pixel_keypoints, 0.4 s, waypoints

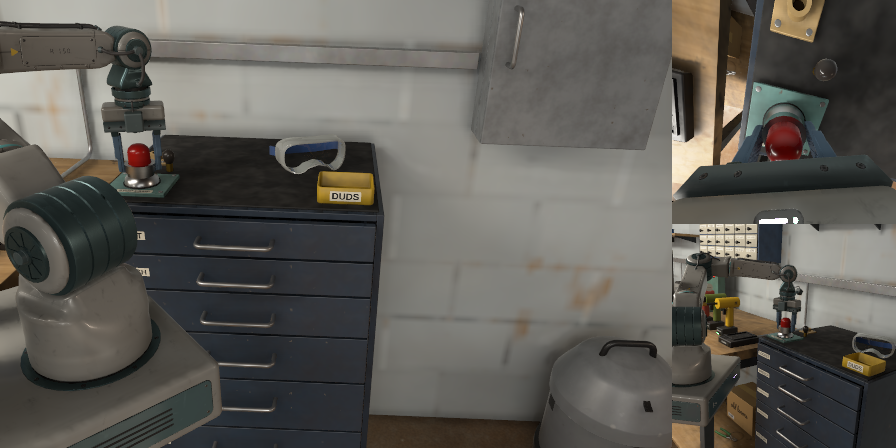R -390 -120 1107, -4 90 43, 95 -10 29, 58. Base. Camera 425, 3 -90 -43

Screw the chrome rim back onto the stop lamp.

R297322500287412504323410494 B500500500
